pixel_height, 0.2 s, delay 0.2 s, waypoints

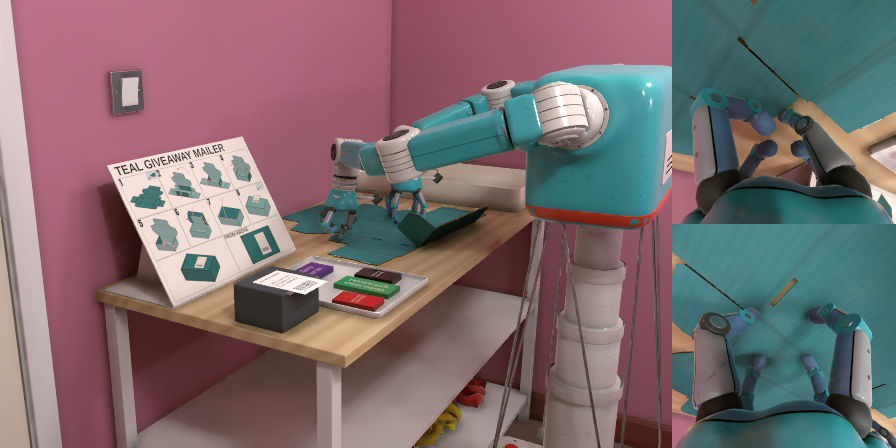R 189 520 1929, -1 100 -1, -60 -1 -80, 70, tips 0 -42 123, 42 0 123, 0 41 123, -42 0 123. L 4 522 1734, -11 99 -3, 80 7 -60, 5, tips 0 0 123, 20 0 91, 0 -19 91, -20 0 91. Base. Camera 535, 0 27 96, 100 0 0

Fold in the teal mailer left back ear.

R405221001499498500501t500500500i499500502m500500500r499500501 L340236013530502477506t500505503i500500501m500500500r500500501 B500500500
